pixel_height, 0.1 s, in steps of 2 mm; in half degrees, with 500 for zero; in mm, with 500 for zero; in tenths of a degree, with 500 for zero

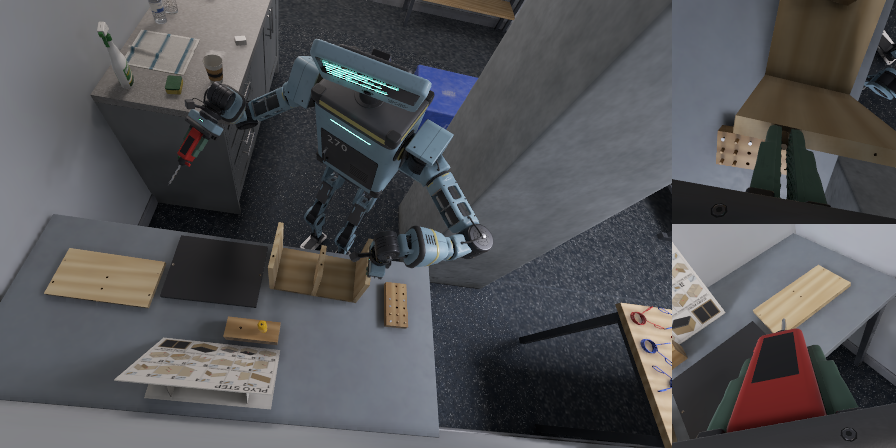R -363 899 745, -48 58 -66, -81 0 58, 42. L 281 1038 398, 0 100 -1, 12 1 99, 7. Base. Camera 2058, 13 87 48, 99 -15 0

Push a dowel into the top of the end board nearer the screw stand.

R189148580500500500490 L368271505501500499493 B500500500
